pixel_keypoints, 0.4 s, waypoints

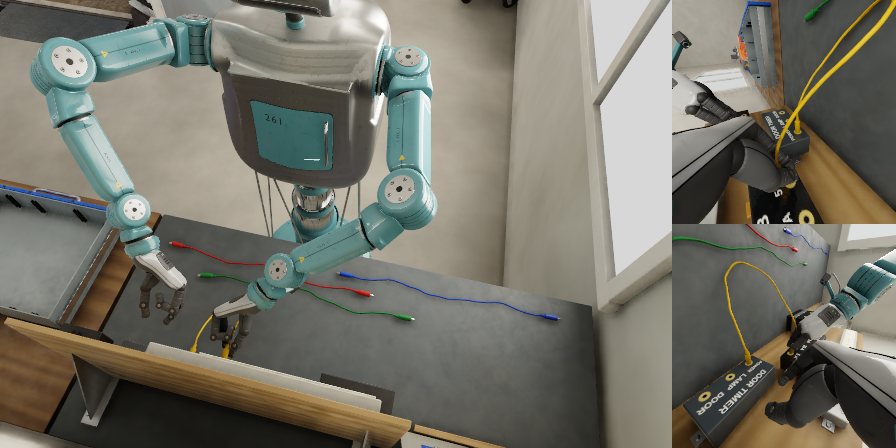R -369 188 933, -32 93 15, 95 32 7, 16, tips 15 25 124, 16 69 126, 6 43 74. L -229 267 958, -16 98 10, 97 17 -16, 0, tips 15 -38 125, 17 -50 125, 6 -44 69. Base. Camera 1947, 0 -53 -85

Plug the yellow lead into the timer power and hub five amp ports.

R337555500314631500329637500t500500500i500500500m500500500 L399603502399687500384681503t500512500i497480501m500500505 B500500500
